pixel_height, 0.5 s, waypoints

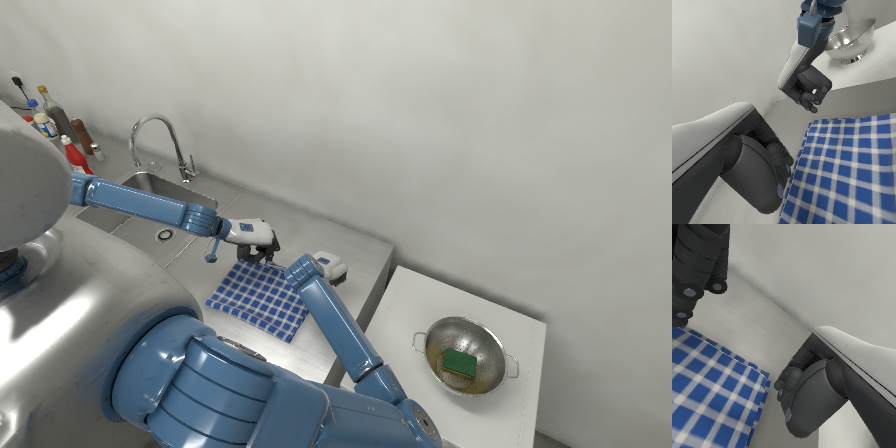R -17 1032 710, 1 100 3, 44 -3 90, 0, tips 30 62 114, 25 68 177, 9 62 106, -14 57 94, -31 55 85. L -194 984 767, 17 99 5, -93 17 -32, 0, tips 30 -62 114, 24 -68 177, 9 -62 105, -15 -58 94, -31 -55 85. Camera 1149, 2 72 69, 100 -3 0

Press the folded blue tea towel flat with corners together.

R317280097501500500500t500501500i500500500m500500501r500500500l500500500 L266261166500500500501t500500500i500500500m500500500r500500500l500500500
